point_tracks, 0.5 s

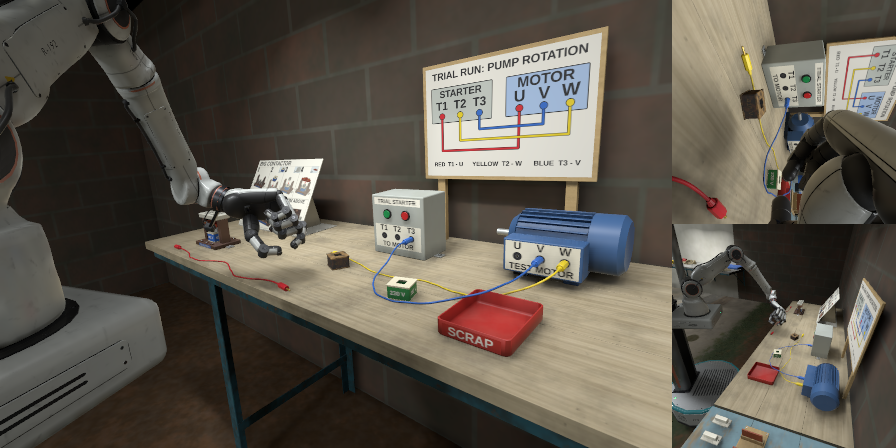R -110 62 857, 52 73 -45, 84 -34 43, 9, tips 24 45 155, 25 89 156, 8 62 105, -14 57 94, -30 56 84. Base. Camera 1111, -8 -97 -22
0: (264.9, 212.8, 0.910)
1: (281.9, 252.2, 0.850)
2: (293.1, 247.6, 0.863)
3: (0.024, 0.045, 0.155)
4: (0.025, 0.089, 0.156)
5: (0.008, 0.062, 0.105)
6: (-0.014, 0.057, 0.094)
7: (-0.030, 0.056, 0.084)
base: (0.000, 0.000, 0.000)

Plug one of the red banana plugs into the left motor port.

0: (257.2, 230.8, 0.919)
1: (274.1, 268.9, 0.854)
2: (285.0, 265.2, 0.870)
3: (0.024, 0.046, 0.154)
